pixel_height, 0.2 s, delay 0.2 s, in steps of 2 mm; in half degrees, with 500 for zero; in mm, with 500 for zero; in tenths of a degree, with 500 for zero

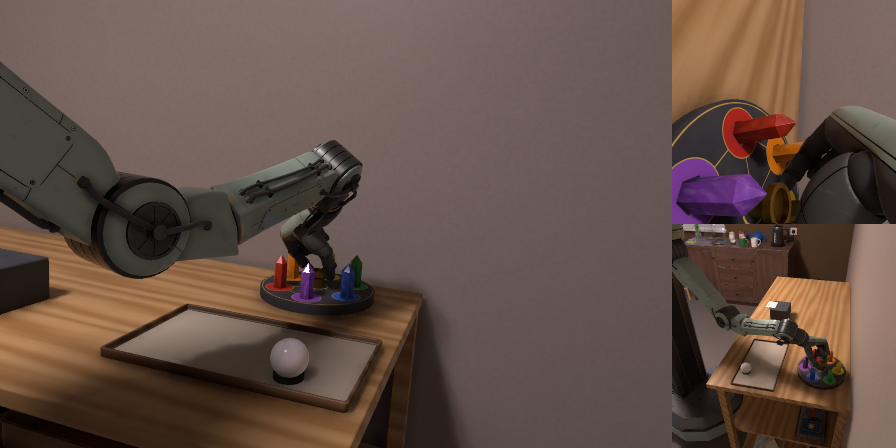R -16 243 918, 36 85 38, -72 0 69, 21, tips 19 29 148, 20 83 150, 8 54 76, -13 52 67. Base. Camera 1098, 1 16 99, 100 -7 0

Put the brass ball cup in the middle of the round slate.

R317269427500500500506t500495500i500505500m500500500r500499500 B500500500
